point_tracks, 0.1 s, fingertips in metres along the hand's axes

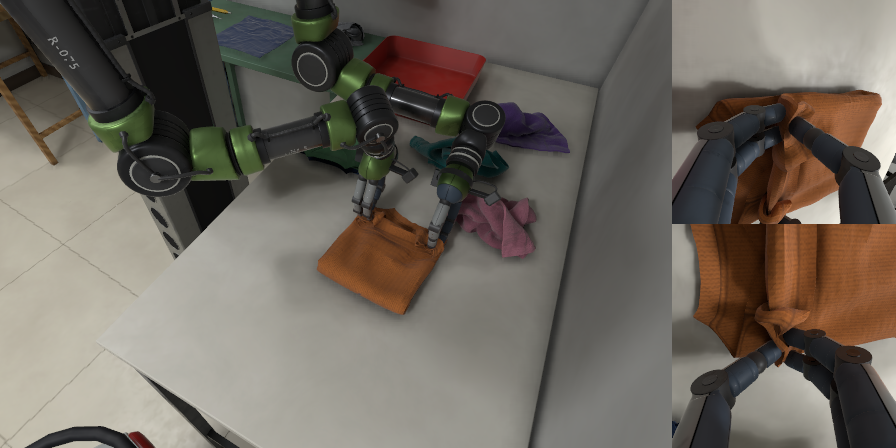R 67 -30 840, -13 81 58, -51 45 -74, 0, tips 0 -10 145, 12 8 147, -12 6 147. L 195 30 788, -23 90 37, -47 23 -85, 2, tips 0 12 145, 12 -7 146, -12 -6 147. Base. Camera 659, 0 -65 -76
0: (377.1, 157.6, 0.771)
1: (368.6, 206.7, 0.848)
2: (364.4, 210.8, 0.833)
3 thumb: (0.000, -0.010, 0.145)
4 index: (0.012, 0.008, 0.147)
5 middle: (-0.012, 0.006, 0.147)
10: (454.2, 181.4, 0.744)
11: (432.1, 239.7, 0.779)
12: (434.9, 236.8, 0.797)
13 thumb: (0.000, 0.012, 0.145)
14 index: (0.012, -0.007, 0.146)
15 middle: (-0.012, -0.006, 0.147)
base: (0.000, 0.000, 0.000)

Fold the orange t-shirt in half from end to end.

0: (377.1, 158.7, 0.774)
1: (368.6, 207.5, 0.851)
2: (364.4, 211.6, 0.836)
3 thumb: (0.000, 0.004, 0.139)
4 index: (0.012, -0.003, 0.142)
5 middle: (-0.012, -0.004, 0.142)
10: (454.1, 182.1, 0.747)
11: (432.3, 240.1, 0.783)
12: (434.9, 237.4, 0.800)
13 thumb: (0.000, -0.002, 0.140)
14 index: (0.012, 0.004, 0.142)
15 middle: (-0.012, 0.004, 0.142)
